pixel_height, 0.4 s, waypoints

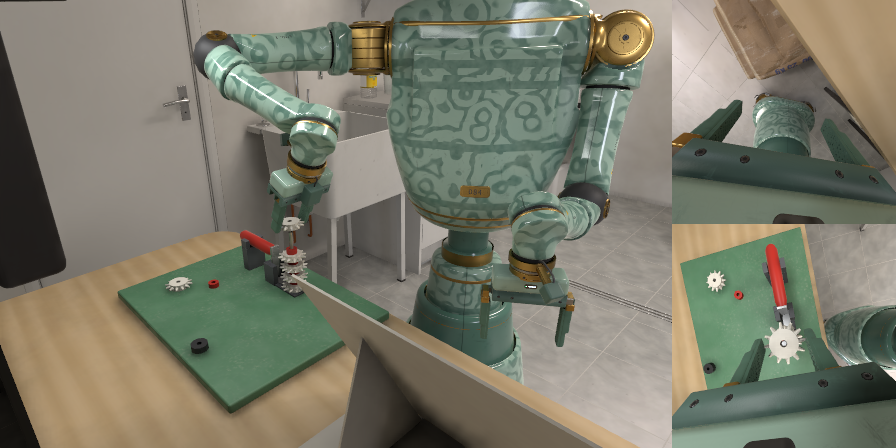R -102 363 867, -30 90 31, 74 1 68, 55. L 297 507 681, 0 100 0, -97 0 23, 110. Camera 538, -1 40 92, 100 4 0

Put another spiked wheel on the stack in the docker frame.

R291238135500500500496 L520333030
